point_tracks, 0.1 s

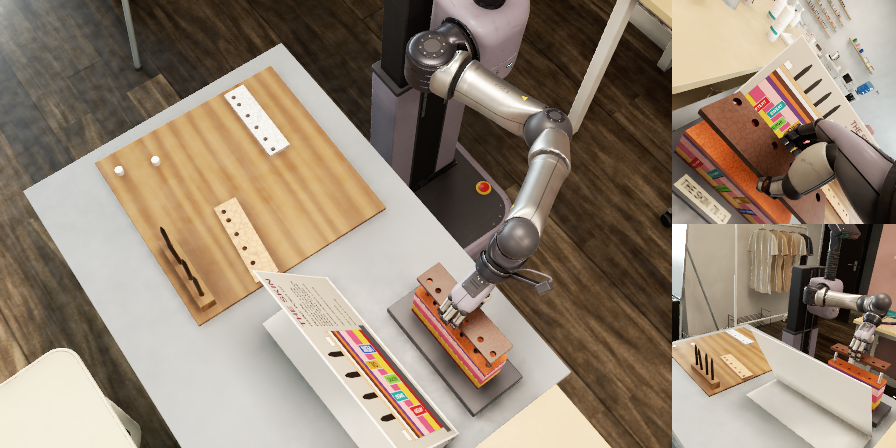R 240 164 1446, 2 45 89, -80 54 -25, 50, tips 13 9 105, 18 70 106, 3 71 105, -10 71 102. Base. Camera 1576, -2 -45 -90
0: (474.1, 287.9, 1.338)
1: (479.4, 301.3, 1.454)
2: (450.9, 322.9, 1.437)
3: (0.013, 0.009, 0.105)
4: (0.018, 0.070, 0.106)
5: (0.003, 0.071, 0.105)
6: (-0.010, 0.071, 0.102)
base: (0.000, 0.000, 0.000)

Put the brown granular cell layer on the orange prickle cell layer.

0: (474.9, 289.6, 1.341)
1: (476.6, 304.8, 1.456)
2: (454.4, 321.9, 1.442)
3: (0.014, 0.032, 0.102)
4: (0.018, 0.057, 0.105)
5: (0.004, 0.064, 0.104)
6: (-0.011, 0.067, 0.102)
